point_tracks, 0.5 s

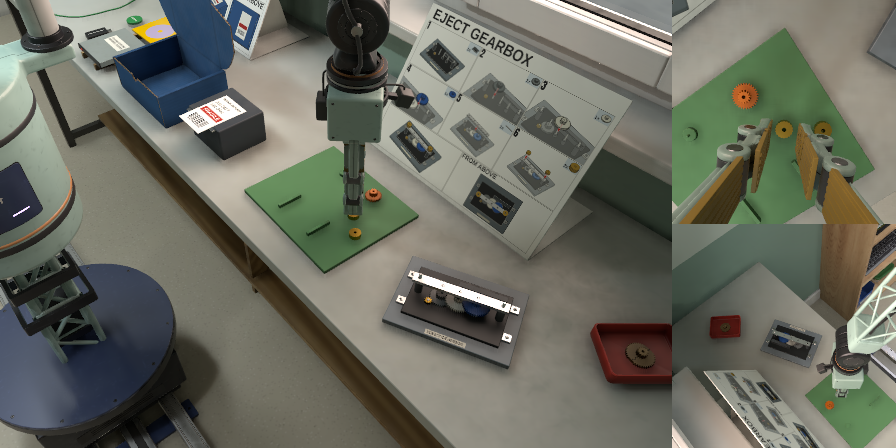R 32 -50 1010, 0 69 72, -8 72 -69, 30. Camera 757, 0 -69 -72
0: (354.3, 140.8, 0.923)
1: (353.6, 185.3, 1.027)
2: (352.1, 204.4, 0.992)

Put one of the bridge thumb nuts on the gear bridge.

0: (354.1, 148.4, 0.934)
1: (353.5, 191.6, 1.038)
2: (352.0, 210.7, 1.004)
